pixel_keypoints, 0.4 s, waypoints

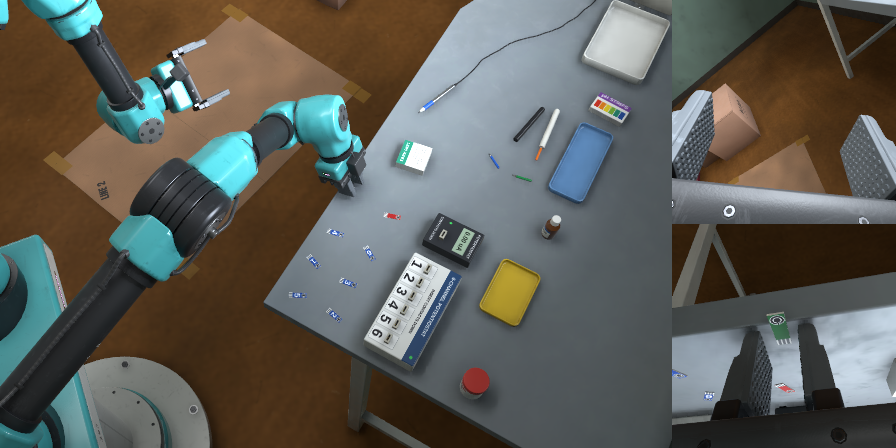R 29 -82 1424, 28 58 76, 49 -77 40, 23. L -251 -305 1391, 77 -48 42, 40 88 27, 94. Camera 1244, 0 -46 -89

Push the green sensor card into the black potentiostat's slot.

R475370518502445499512421499 L321306500
